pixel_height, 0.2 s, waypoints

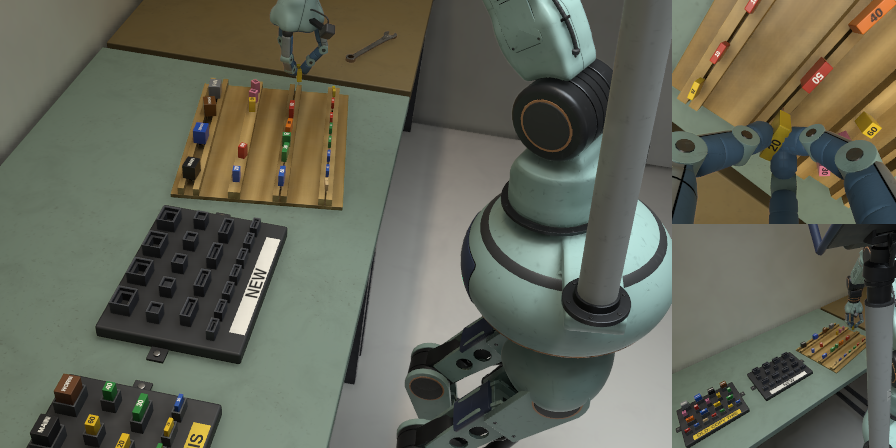R -23 767 1327, 0 100 1, -99 0 -13, 2, tips 0 -16 145, 5 2 146, -5 2 146. Base. Camera 864, 4 65 76, 100 -7 0

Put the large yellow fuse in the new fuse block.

R288074108500466499535t500527482i466481465m534480465 B500500500
